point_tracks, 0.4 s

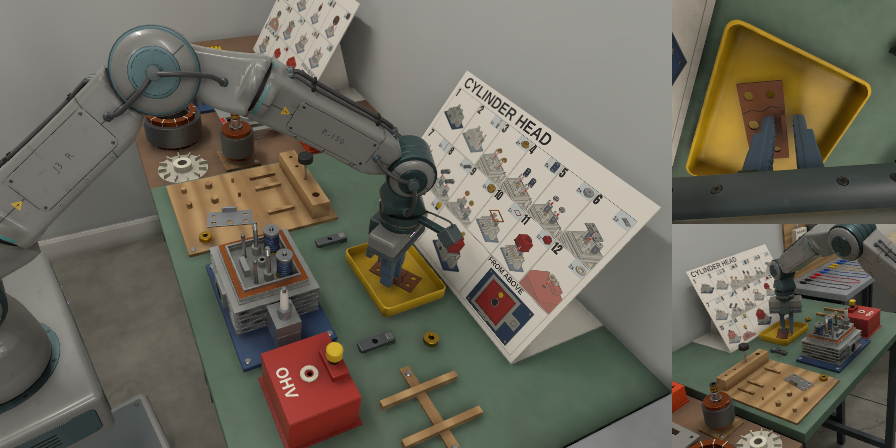R 94 86 871, -5 75 66, -58 52 -63, 17. Base. Camera 1454, 5 -75 -66
0: (398.8, 220.4, 0.792)
1: (395.2, 267.3, 0.883)
2: (384.2, 279.8, 0.860)
base: (0.000, 0.000, 0.000)

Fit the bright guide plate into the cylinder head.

0: (399.9, 214.5, 0.784)
1: (396.3, 262.4, 0.875)
2: (385.2, 275.0, 0.851)
